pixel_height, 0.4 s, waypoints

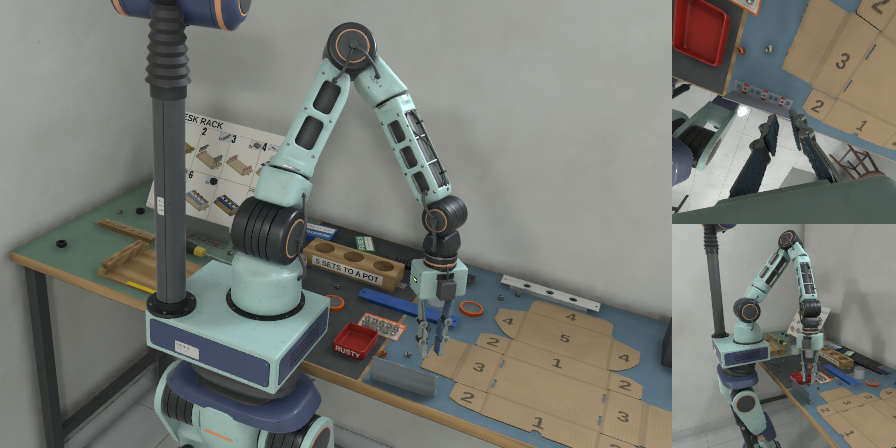R 270 848 1168, 5 100 -8, 97 -3 26, 22. Base. Camera 962, 4 45 89, 100 -9 0

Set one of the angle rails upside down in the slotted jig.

R428344115489413493508 B500500500
